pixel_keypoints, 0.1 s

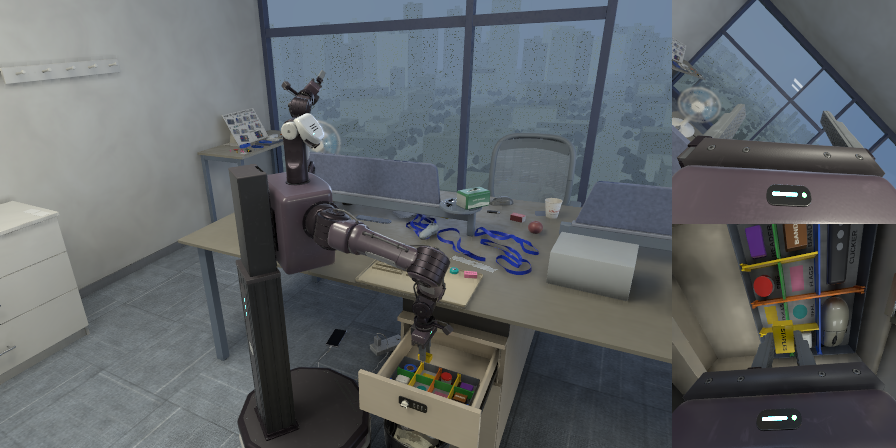R 309 452 1611, 10 89 44, -55 42 -72, 27. L -91 -564 1864, 19 -64 74, 63 -50 -59, 110. Base. Camera 1179, -5 -92 -38

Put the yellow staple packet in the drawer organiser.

R589661519591695517587705522 L470309500487273500467306500 B500500500
